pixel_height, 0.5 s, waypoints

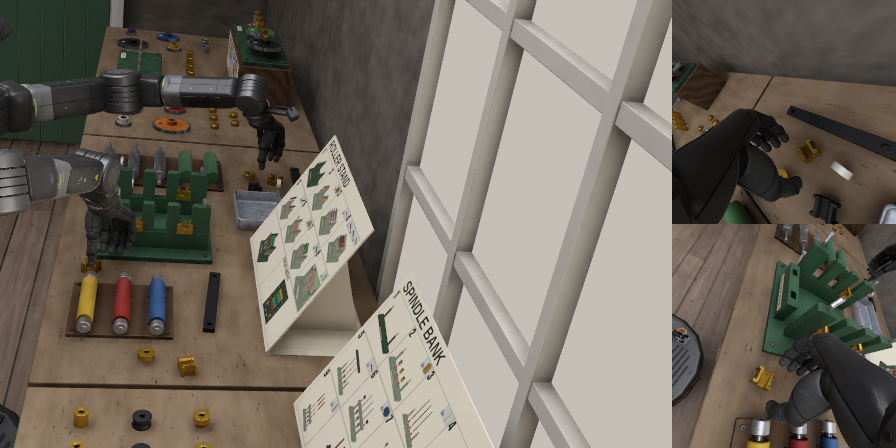R -326 871 1482, -3 99 -14, 18 14 97, 50, tips 15 14 124, 21 80 126, 4 79 125, -12 80 122, -28 82 109. L -36 854 2006, 0 100 -1, -40 0 -91, 50, tips 15 -15 125, 21 -80 126, 4 -79 125, -12 -80 122, -27 -82 109. Base. Camera 918, 7 45 89, 99 -15 0

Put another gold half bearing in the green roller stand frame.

R099251046500500500501t500500500i501501500m500500500r500501500l500500500 L269166043500487500499t500500500i500500500m500500500r500500500l500499500 B500500500
